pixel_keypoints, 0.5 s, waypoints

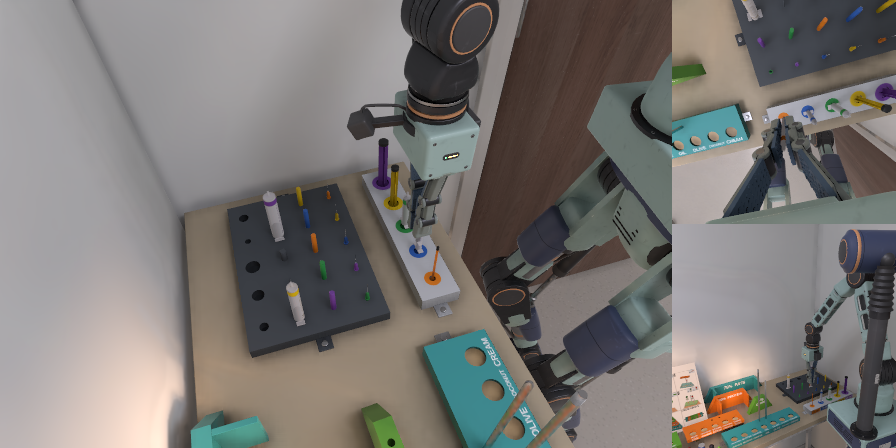R 117 -5 612, 5 66 75, -27 -71 65, 5. Base. Camera 608, -6 -66 -75

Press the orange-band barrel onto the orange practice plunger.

R616400510607506512601491506
